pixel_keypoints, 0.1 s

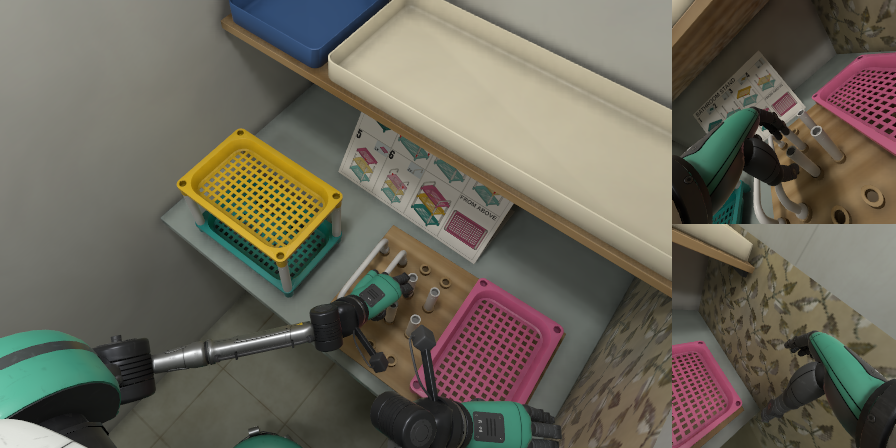R 243 283 726, 34 39 86, 94 -7 -34, 96, tips 15 -12 123, 21 106 124, 4 106 125, -13 107 122, -28 104 102. L 115 160 1036, 26 26 93, -68 73 -2, 47, tips 15 -16 125, 24 -78 125, 7 -78 125, -10 -40 66, -21 -39 59. Camera 1094, 0 -50 -87

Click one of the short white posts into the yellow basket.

R663785499627789499711796499t500500500i500500500r500500500 L547608516547635514566604514t500495500i500505500m500504500r500500500l500500500
